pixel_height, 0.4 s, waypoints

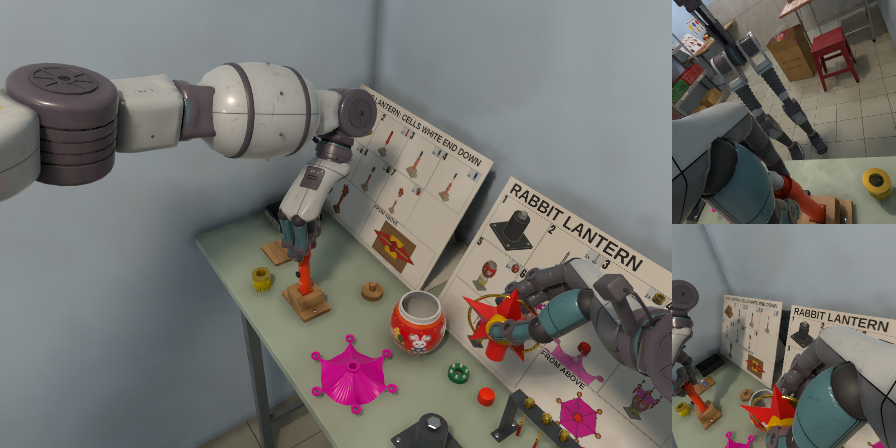R 217 499 457, -63 71 33, 46 0 89, 28, tips 22 32 153, 30 80 154, 7 80 154. L -57 626 737, -1 100 -1, 44 1 90, 10, tips 21 -36 153, 24 -77 154, 9 -55 90. Base. Camera 770, 0 61 79, 100 0 0

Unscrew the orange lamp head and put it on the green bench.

R508314273500500500485t502523494i500484495m500491496 L303246145501417499490t503477493i503521493m500500494
